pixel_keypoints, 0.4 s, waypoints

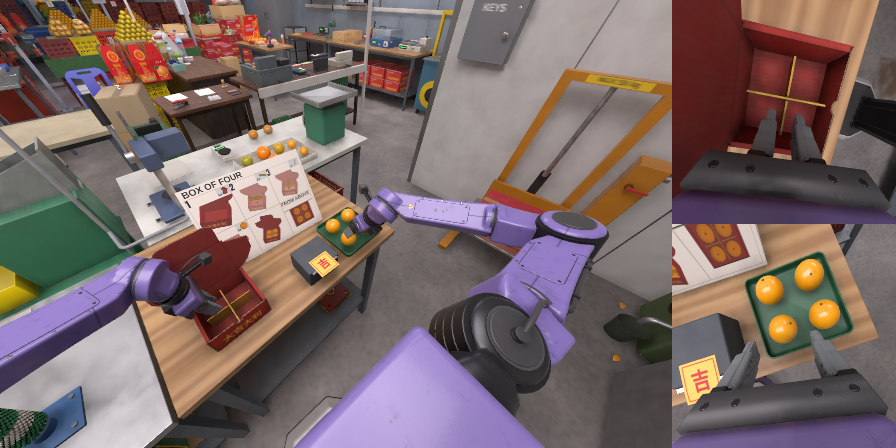R 72 16 763, -28 30 91, 83 -40 39, 72. L -331 217 598, 18 54 82, 70 51 -50, 24. Base. Head -38 46. Camera 1479, 0 -69 -72

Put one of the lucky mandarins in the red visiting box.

R526500582503522572523507569 L303607349356627391348607389 B500500500
